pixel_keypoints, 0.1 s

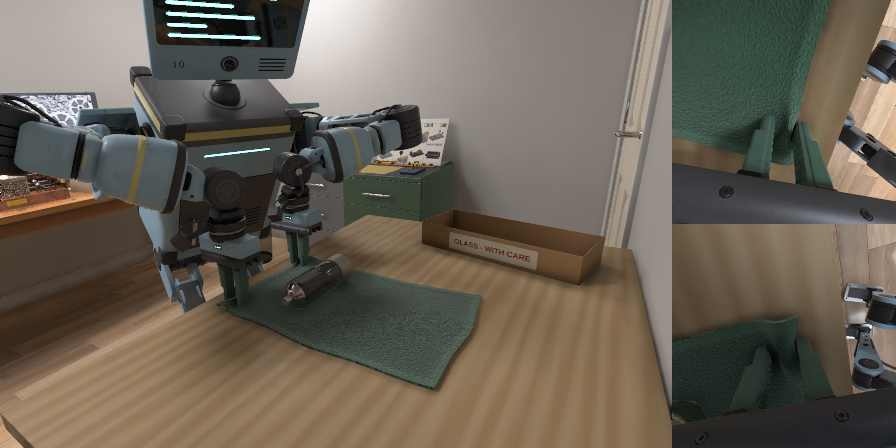R -188 136 725, 5 96 29, -82 -13 55, 26. L -84 81 885, 5 95 30, -82 -14 56, 19. Base. Camera 355, -4 -95 -30

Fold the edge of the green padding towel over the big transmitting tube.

R395520494408613500396606492 L461478498460552495469555501
